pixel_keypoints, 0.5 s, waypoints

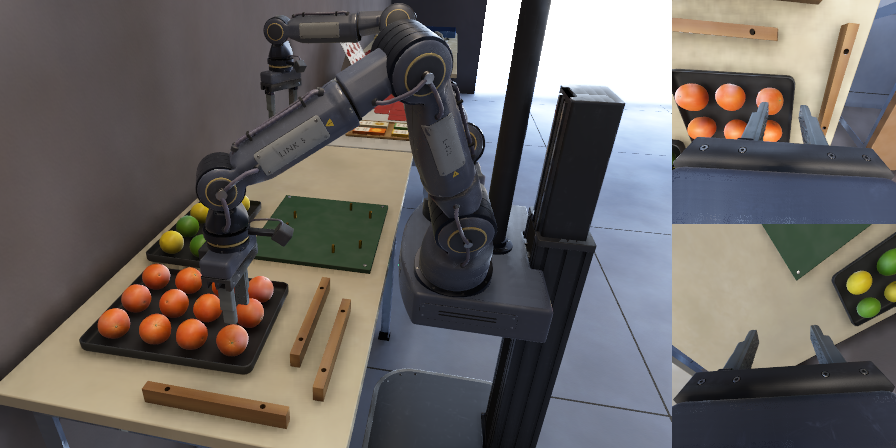R -152 -314 1409, -1 88 48, -68 35 -65, 68. L -163 135 810, 0 88 48, -22 47 -85, 40. Base. Camera 628, 1 -88 -48

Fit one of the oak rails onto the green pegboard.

R444270500457329500434339500 L372643432372756434388713438 B501500500
